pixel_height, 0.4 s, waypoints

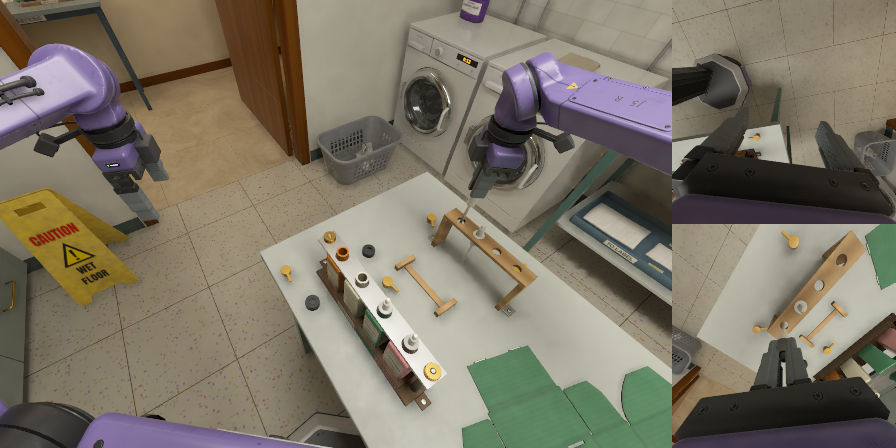R 290 421 430, 0 100 0, -13 0 -99, 11. L -342 394 389, 0 100 0, -18 0 98, 93. Base. Camera 649, 0 78 63, 100 0 0

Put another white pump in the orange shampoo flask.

R468160315500500500489 L153192256 B500500500
